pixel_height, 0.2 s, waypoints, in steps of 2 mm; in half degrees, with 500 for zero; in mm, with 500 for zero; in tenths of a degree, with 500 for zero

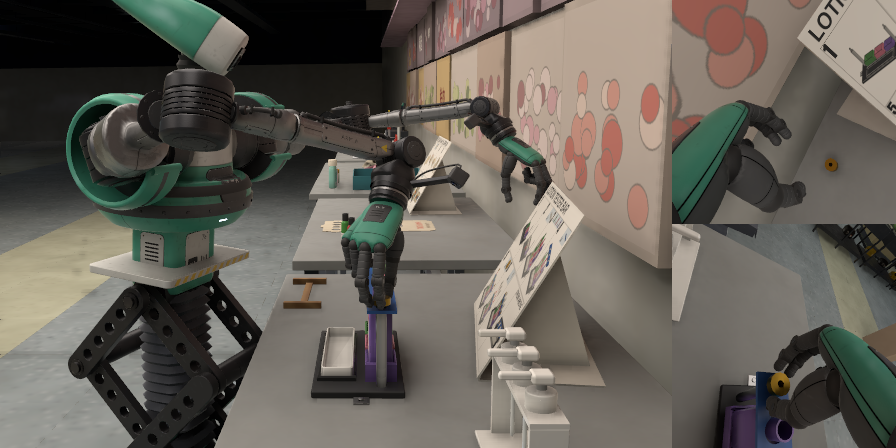R 63 295 1063, 0 100 1, -47 1 -88, 29, tips 14 24 125, 24 68 125, 6 69 125, -10 43 56, -22 41 51. L 409 234 1625, 0 100 0, -80 0 60, 52, tips 15 -13 124, 24 -80 125, 7 -81 125, -10 -40 66, -22 -39 60. Base. Camera 1297, 0 17 98, 100 1 0

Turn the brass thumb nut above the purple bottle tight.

R381292503500481500502t500499500i500502501m500501500r500497505l500498505 L523197532500500500501t500500500m500500500r500500500l500500500 B500500500
